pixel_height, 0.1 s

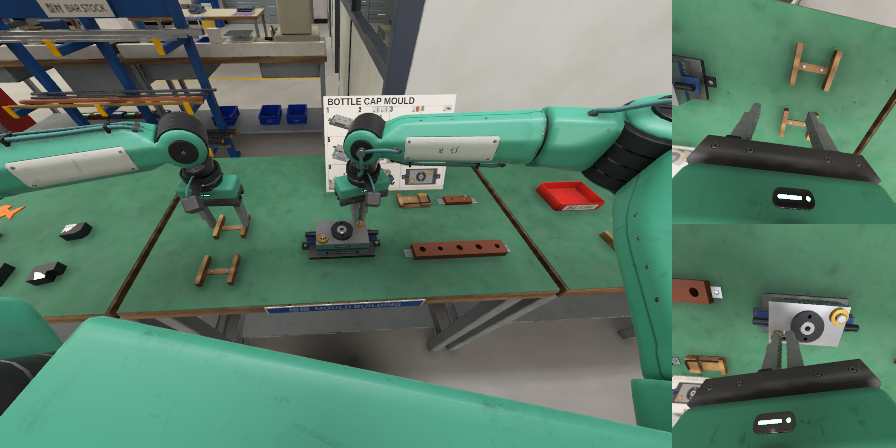R 57 421 377, 1 100 -1, -96 1 -29, 8. L -257 407 349, -1 100 -1, -100 -1 -5, 67. Camera 544, 0 77 64, 100 0 0

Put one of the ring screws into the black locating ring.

R347220122500485501492 L228221137500500500500
